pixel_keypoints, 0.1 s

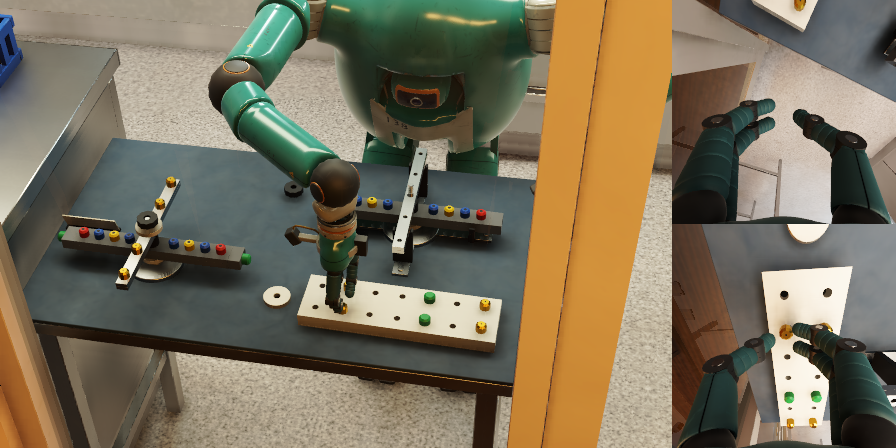R 7 116 1744, 4 75 66, 22 -65 73, 18, tips 0 -18 146, 12 17 146, -12 17 147. L 370 31 1680, 3 77 64, -16 -63 76, 19, tips 0 19 145, 12 -17 147, -12 -17 146. Base. Camera 1303, -4 -75 -66

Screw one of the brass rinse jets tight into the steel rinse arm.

R502529503502622504506600502t500500500i500500500m500500500 L746437500732516501741542499t500500500i500500500m500500500 B500500500
